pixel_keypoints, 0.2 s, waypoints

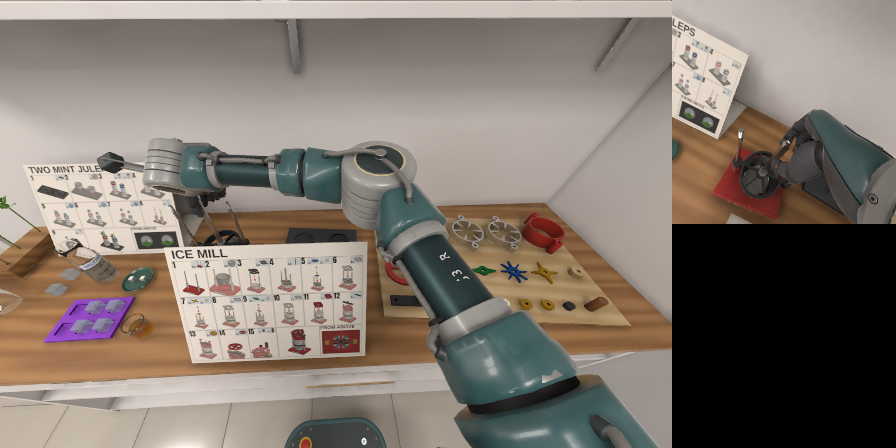R -334 -41 561, -27 66 70, -7 -74 67, 10, tips 15 29 124, 15 65 125, 6 43 70, -10 41 62, -21 39 57. Base. Head -3 46. Camera 630, 0 -69 -72

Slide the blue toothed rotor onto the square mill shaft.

R355405478t500499500i500500500m500501503r500500502l500500502
